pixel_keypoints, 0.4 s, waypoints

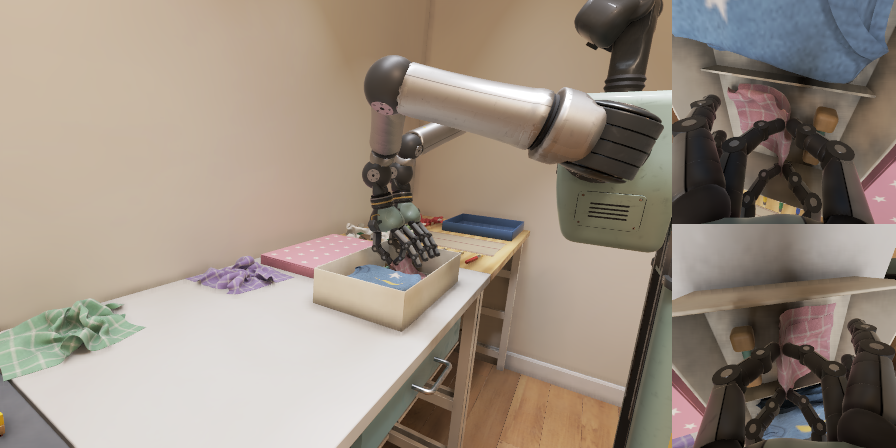R 206 85 1076, 10 100 -1, 83 -9 -55, 0, tips 0 -12 144, 23 78 145, 0 5 143, -23 78 145. L 154 97 1000, 21 97 14, -81 9 57, 0, tips 0 11 144, 23 -77 145, 0 -6 144, -23 -78 145. Base. Camera 352, 5 -98 -19

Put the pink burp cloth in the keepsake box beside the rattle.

R565486504565547504571547504t500512495i500500500m500486494r500501500 L547493504551558504558557505t500487494i500500500m500516492r500500500 B500500500
